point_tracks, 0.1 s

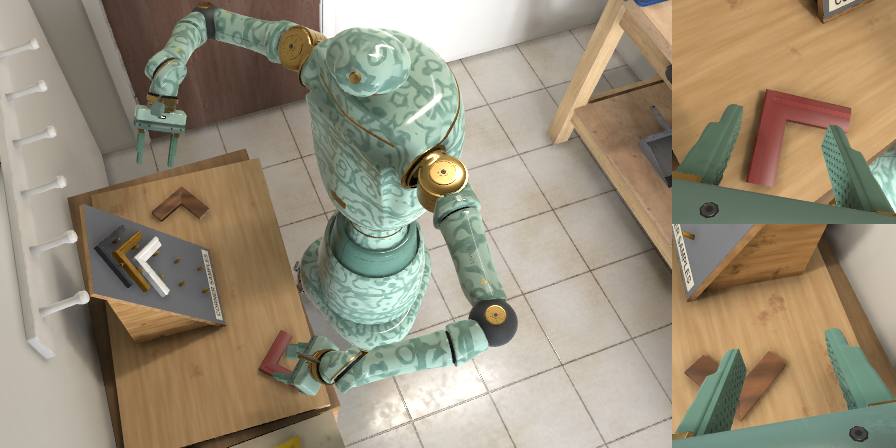R -425 -150 1573, -19 94 27, -92 -7 -39, 60. L -104 295 1429, -61 10 78, 45 -77 45, 60. Base. Camera 1502, 2 -50 -86
0: (160.3, 108.4, 1.541)
1: (171.4, 160.9, 1.589)
2: (136.6, 157.1, 1.558)
10: (319.8, 365.0, 1.335)
11: (295.1, 345.2, 1.447)
12: (277.2, 377.5, 1.411)
base: (0.000, 0.000, 0.000)

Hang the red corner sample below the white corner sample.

0: (159.0, 106.0, 1.546)
1: (170.2, 158.5, 1.592)
2: (135.4, 154.5, 1.563)
10: (319.7, 365.2, 1.335)
11: (295.1, 345.4, 1.447)
12: (277.2, 377.8, 1.411)
